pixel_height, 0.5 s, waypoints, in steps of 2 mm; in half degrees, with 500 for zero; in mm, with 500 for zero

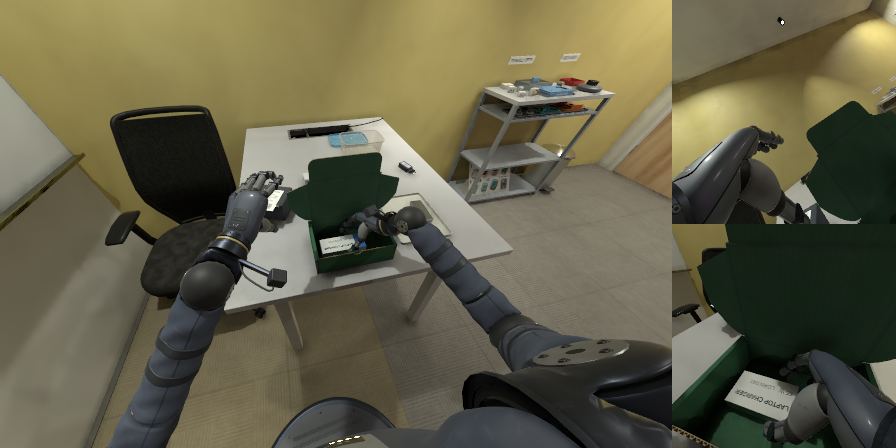R 38 532 465, -55 83 -12, -22 0 98, 69, tips 15 5 125, 24 88 126, 6 88 125, -10 41 69, -21 39 59. L -137 328 391, 17 53 83, -11 85 -52, 96, tips 15 12 123, 21 -106 124, 4 -106 125, -13 -107 122, -28 -104 102. Camera 1304, 0 71 71, 100 0 0

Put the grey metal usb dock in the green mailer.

R361223418497526496485t500513500i500493500m500491499r500500496l500500500 L275203488
